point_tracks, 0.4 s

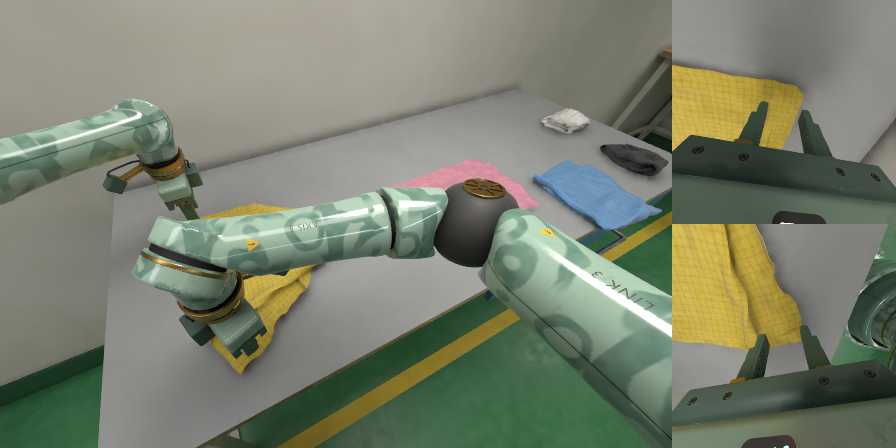R -146 169 419, -3 66 75, 72 54 -44, 42. L -311 -25 597, -3 62 79, -44 -72 54, 42. Base. Head 0 48. Camera 622, 0 -67 -74
0: (216.8, 297.9, 0.329)
1: (228.5, 319.6, 0.433)
2: (251.5, 348.5, 0.406)
10: (167.6, 168.8, 0.503)
11: (190.3, 201.7, 0.614)
12: (194.7, 221.5, 0.580)
base: (0.000, 0.000, 0.000)
head: (0.000, 0.836)

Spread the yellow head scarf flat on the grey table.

0: (220.3, 302.9, 0.352)
1: (230.8, 324.5, 0.454)
2: (253.1, 351.5, 0.426)
10: (173.5, 178.5, 0.520)
11: (195.0, 210.9, 0.629)
12: (198.8, 229.8, 0.593)
head: (-0.001, 0.835)
